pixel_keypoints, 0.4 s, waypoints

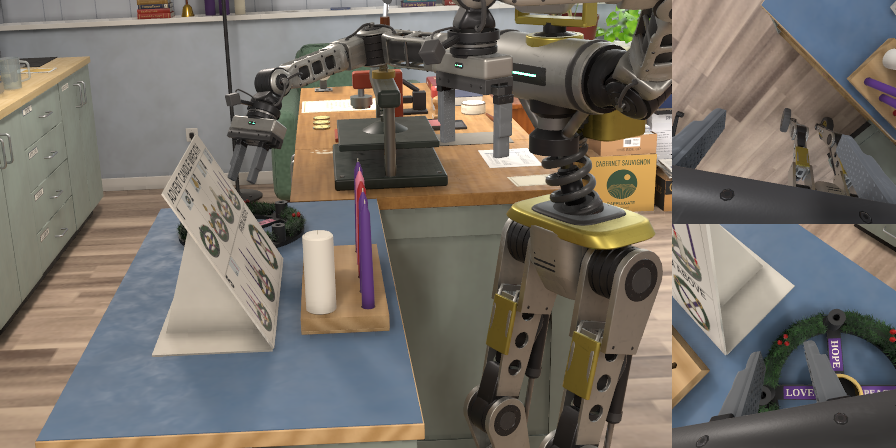R -190 -99 1981, -28 94 -20, -83 -14 54, 40. L 190 -115 1340, 4 95 30, -49 -24 83, 110. Base. Camera 1507, -4 -95 -30

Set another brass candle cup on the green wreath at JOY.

R451367442461454441431454430 L635245500 B500500500
